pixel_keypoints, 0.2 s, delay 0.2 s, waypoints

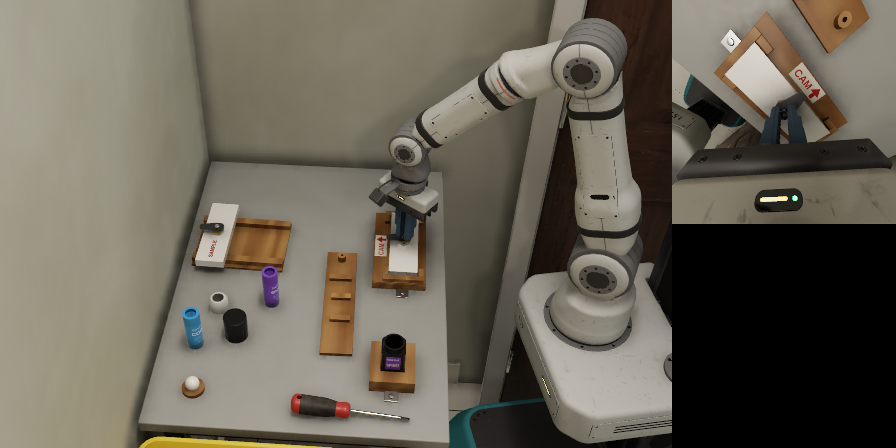R 137 15 1738, 0 73 68, -77 -44 47, 9. Camera 1262, 0 -73 -68

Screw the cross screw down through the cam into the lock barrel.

R571443500567516500568505501
